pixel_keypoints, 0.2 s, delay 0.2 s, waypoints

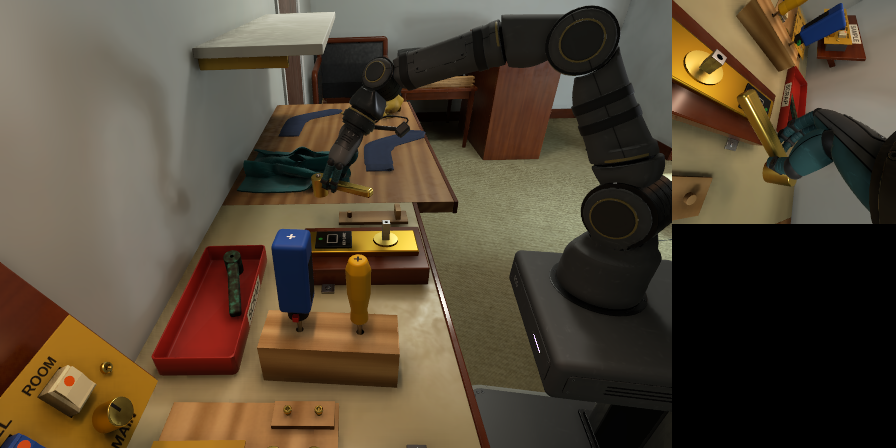R -3 -83 790, -23 65 72, -53 54 -65, 15, tips 13 25 104, 20 52 105, 6 52 105. Base. Camera 487, -3 -84 -53

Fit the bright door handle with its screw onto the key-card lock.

R487370407486439423477445440t501520493i498491497m499491496 B500500500
